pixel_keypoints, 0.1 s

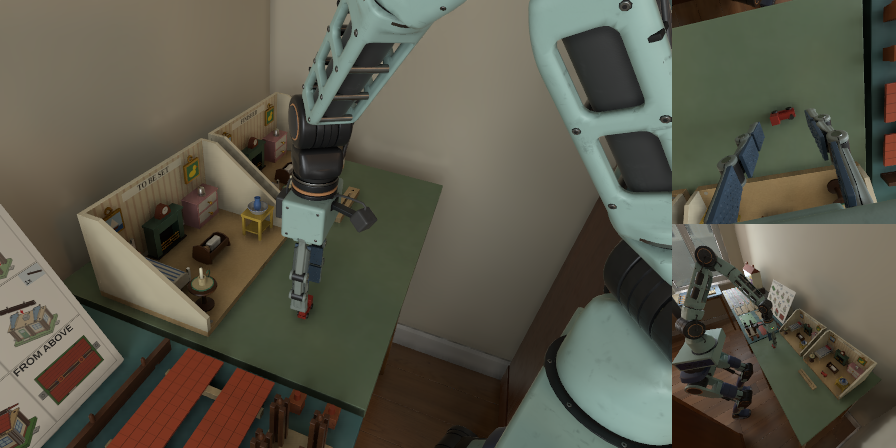R -47 98 702, -9 81 58, -28 54 -80, 60. Base. Camera 557, 10 -81 -58

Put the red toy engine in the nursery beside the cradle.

R474514516478577513461625515 B500500500
